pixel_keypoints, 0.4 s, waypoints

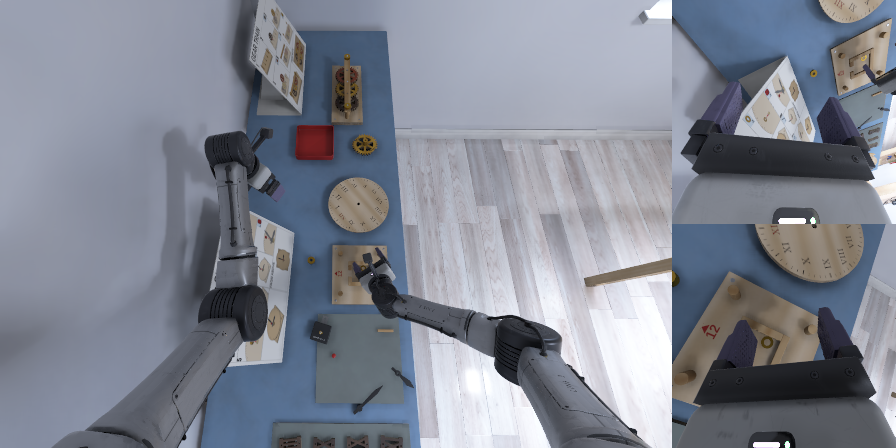R 104 118 928, -21 -52 83, 82 -56 -14, 76. L -190 -104 763, 17 28 95, 81 51 -30, 94. Base. Head 0 69. Camera 984, 0 -36 -93

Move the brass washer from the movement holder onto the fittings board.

R542596539524564531536552539 L406408500 B500500500
